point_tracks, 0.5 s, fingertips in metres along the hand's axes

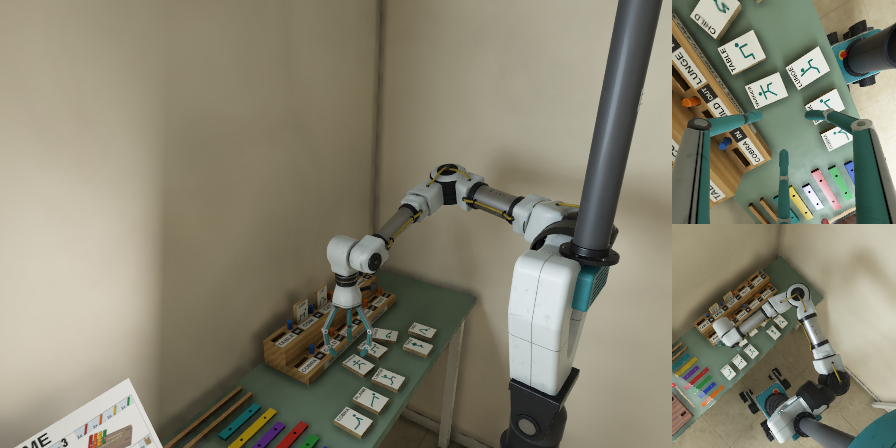R 37 347 1164, 4 95 32, -7 32 -94, 74, tips 0 -44 199, 37 21 200, -38 22 200. Base. Camera 847, 0 -94 -35
0: (346.6, 308.9, 1.125)
1: (348.7, 336.7, 1.208)
2: (347.4, 357.0, 1.119)
3 thumb: (0.000, -0.044, 0.199)
4 index: (0.037, 0.021, 0.200)
5 middle: (-0.038, 0.022, 0.200)
base: (0.000, 0.000, 0.000)

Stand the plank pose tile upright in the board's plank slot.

0: (349.1, 341.9, 1.100)
1: (364.7, 373.4, 1.159)
2: (363.4, 391.9, 1.067)
3 thumb: (0.000, -0.043, 0.199)
5 middle: (-0.037, 0.022, 0.200)
